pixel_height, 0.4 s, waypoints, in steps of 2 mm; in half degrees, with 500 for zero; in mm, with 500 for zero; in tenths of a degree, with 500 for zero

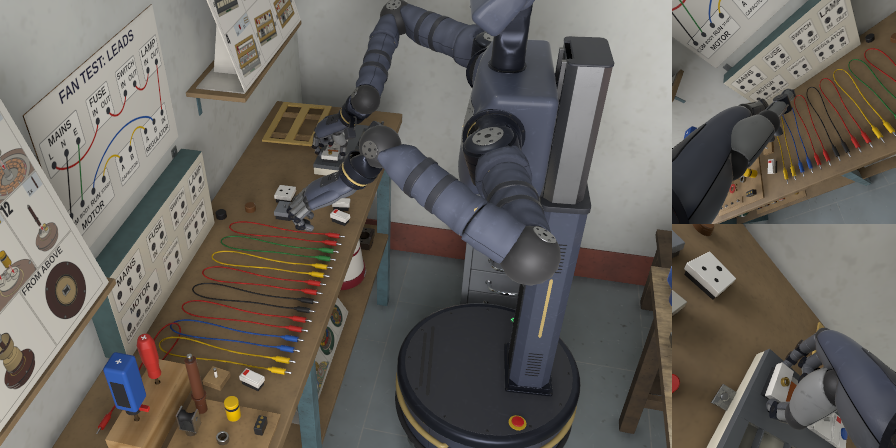R -52 1093 1665, 5 98 19, -97 0 25, 25, tips 14 20 124, 15 75 126, 6 45 62, -10 43 56, -22 42 51. L -48 878 1093, 0 100 0, 99 0 -16, 0, tips 64 -96 80, 23 -80 105, 5 -84 111, -13 -78 106, -31 -69 91. Base. Camera 1947, -2 63 78, 100 3 0

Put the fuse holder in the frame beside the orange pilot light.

R329155425496500499503t501497500i500502500m500499501r500500500l501500501 L326224535t501500499i500499501m500500500r500500500
